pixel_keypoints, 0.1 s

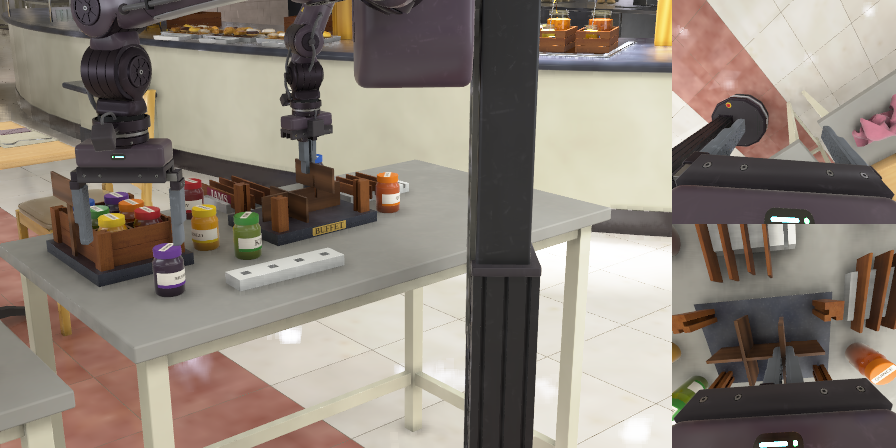R -63 -127 2013, 3 96 29, 79 -20 58, 5. L -261 13 1142, 2 96 29, -99 -1 10, 110. Base. Camera 586, -2 -96 -29

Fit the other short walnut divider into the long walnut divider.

R470337500468417501475415499 L288377500 B500500500
